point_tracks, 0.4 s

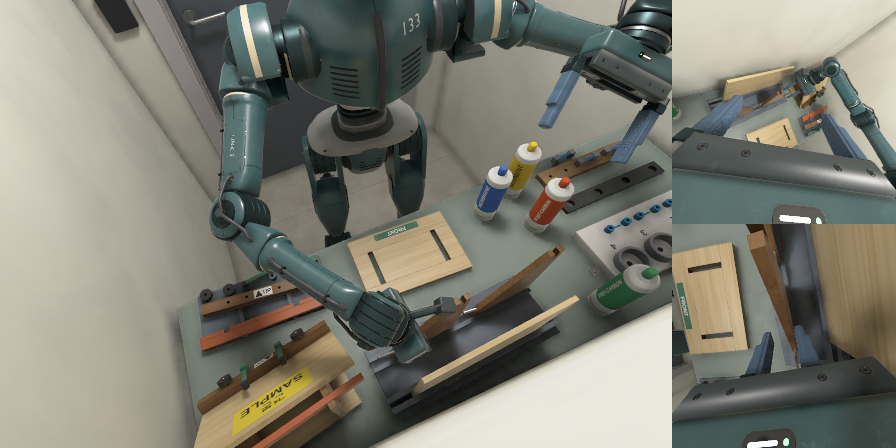R 144 193 676, 43 30 85, 42 77 -48, 31. L 344 -120 501, -39 90 20, -92 -38 -12, 110. Base. Camera 842, -10 -51 -86
0: (394.1, 322.5, 0.574)
1: (405.7, 315.0, 0.688)
2: (420.0, 339.7, 0.664)
10: (634.3, 49.4, 0.476)
11: (545.1, 116.6, 0.493)
12: (624.3, 155.0, 0.508)
base: (0.000, 0.000, 0.000)

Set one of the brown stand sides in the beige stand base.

0: (397.9, 323.7, 0.581)
1: (410.0, 316.3, 0.695)
2: (424.3, 340.7, 0.670)
10: (634.3, 49.5, 0.476)
11: (545.1, 116.6, 0.493)
12: (624.4, 155.0, 0.508)
